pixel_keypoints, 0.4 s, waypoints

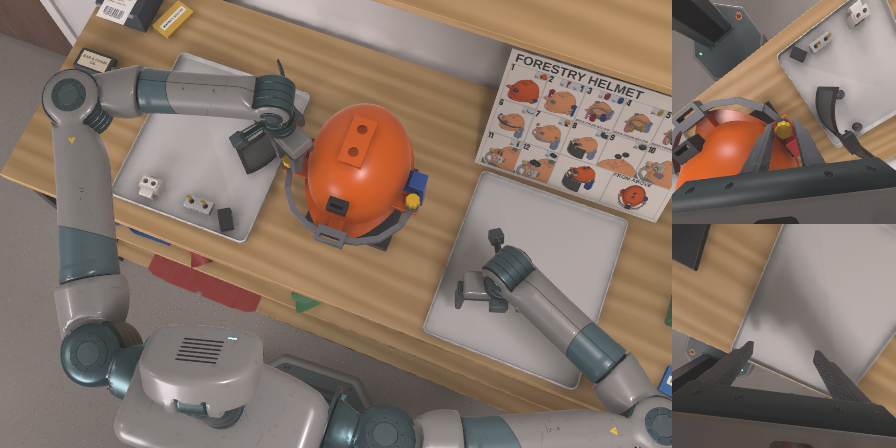R 313 164 1574, 6 32 95, 100 5 -7, 111. L -94 -131 1567, 5 32 95, -66 -70 27, 36. Base. Camera 1657, -6 -32 -95

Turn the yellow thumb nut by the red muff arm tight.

R659597500 L446365500447394499459413502 B500500500
